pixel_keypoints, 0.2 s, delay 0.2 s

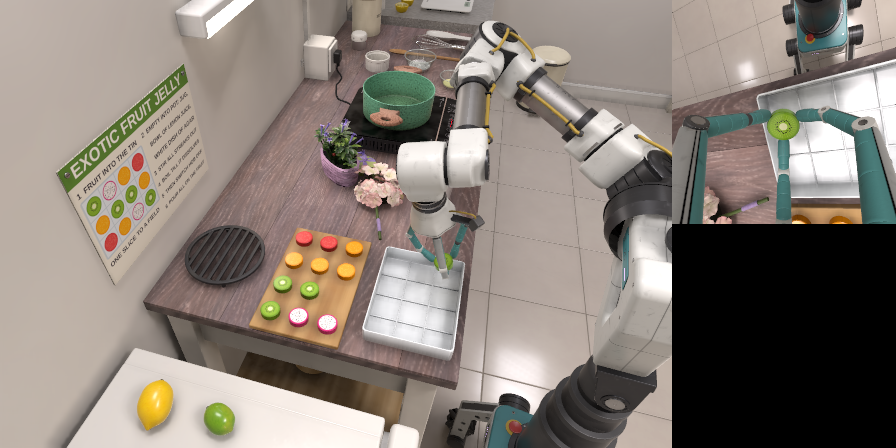R 220 76 978, 29 57 77, -83 55 -10, 34, tips 0 -24 199, 20 11 199, -20 11 199. Base. Camera 808, 0 -72 -69

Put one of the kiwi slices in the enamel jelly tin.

R601521532615560528600575529t500503499i494497498m506496498
